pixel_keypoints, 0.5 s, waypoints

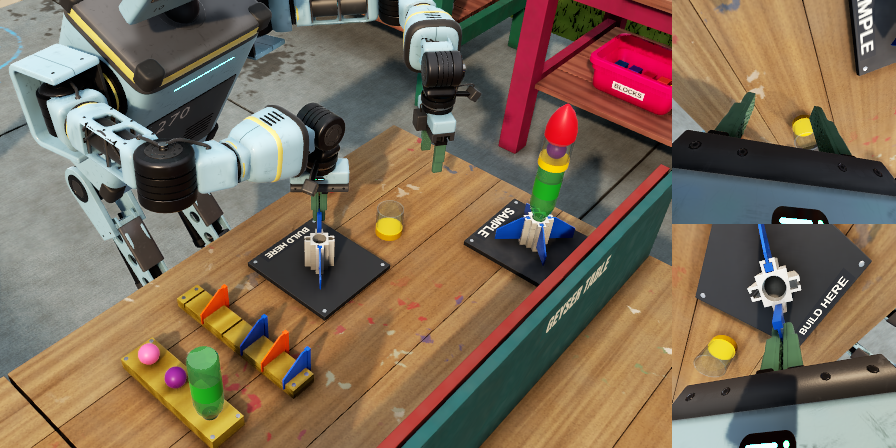R -34 -21 1530, -2 75 67, -100 1 -4, 2. L 203 -146 1635, -1 75 66, 20 65 -74, 70. Base. Camera 1105, 2 -75 -66

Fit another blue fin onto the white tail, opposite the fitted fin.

R482443522486511521478511522 L599325500600415500589379500 B500500500
